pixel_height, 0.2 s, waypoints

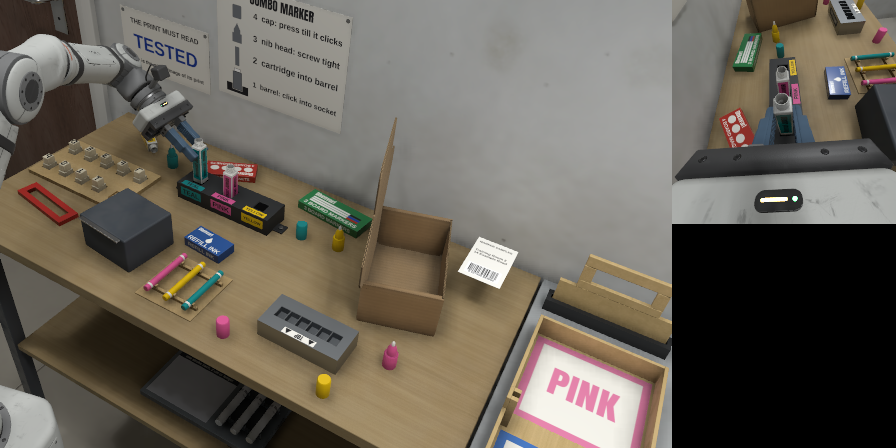R -216 714 1088, 72 57 -40, -49 0 -87, 21. Base. Camera 819, 6 63 78, 100 -9 0

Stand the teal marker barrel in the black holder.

R196162078500500501479 B499500500
